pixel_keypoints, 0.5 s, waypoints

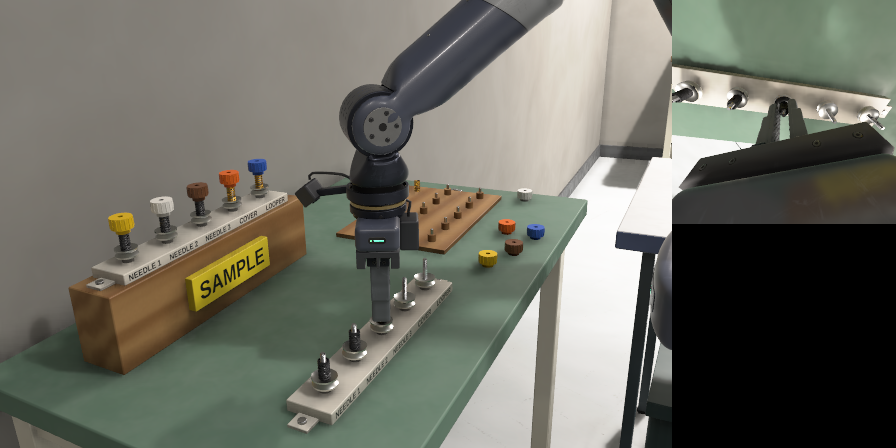R 54 98 771, 5 94 34, 9 -35 93, 15. Base. Camera 410, -5 -94 -35

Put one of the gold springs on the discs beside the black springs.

R541455493543611488544588498 B500500500
